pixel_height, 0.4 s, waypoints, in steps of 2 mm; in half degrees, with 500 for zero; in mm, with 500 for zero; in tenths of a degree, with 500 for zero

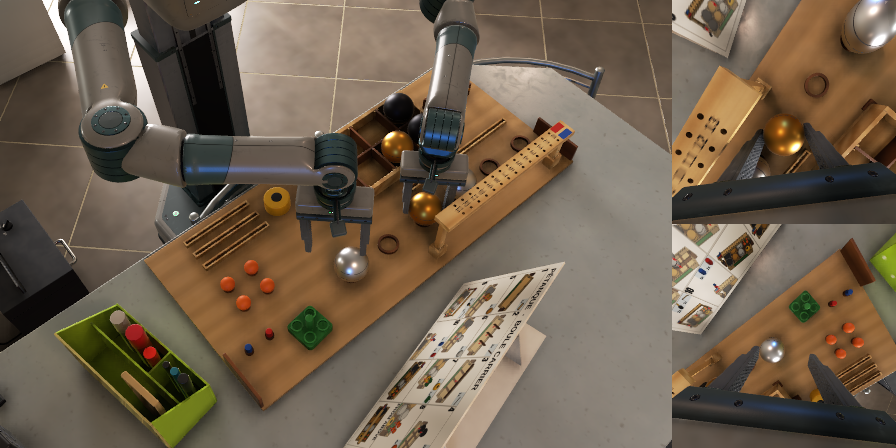R -3 1108 637, 1 100 -1, -100 1 8, 90. L 190 1227 799, 0 100 0, -100 0 8, 72. Base. Camera 2181, 0 85 53, 100 0 0

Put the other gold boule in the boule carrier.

R335245536 L425190501500500500490 B500500500
